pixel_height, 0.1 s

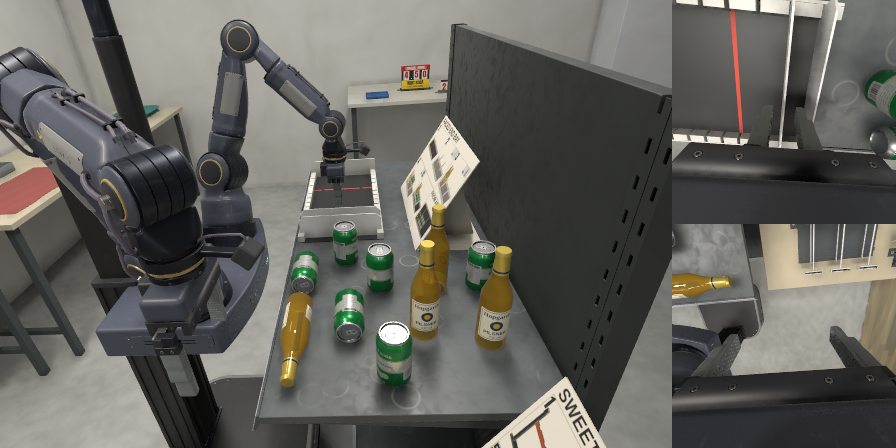R -195 377 365, 0 100 0, -3 0 -100, 110. L -32 541 1097, 1 100 0, -3 0 -100, 26. Base. Camera 652, -4 50 87, 100 7 0

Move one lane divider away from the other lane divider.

R203345275 L338203089500500500500 B500500500
